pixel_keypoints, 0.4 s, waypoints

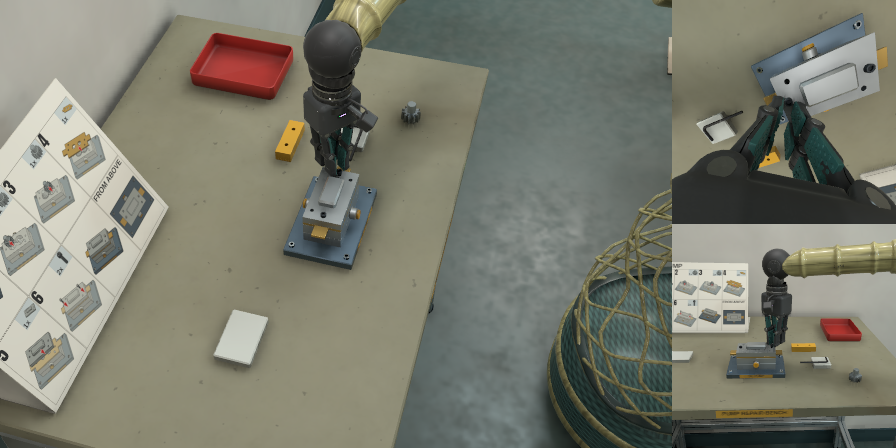R -7 -114 1453, 0 65 76, -82 43 -37, 14. Camera 1132, 0 -65 -76

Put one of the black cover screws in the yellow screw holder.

R504320503516400497491397508
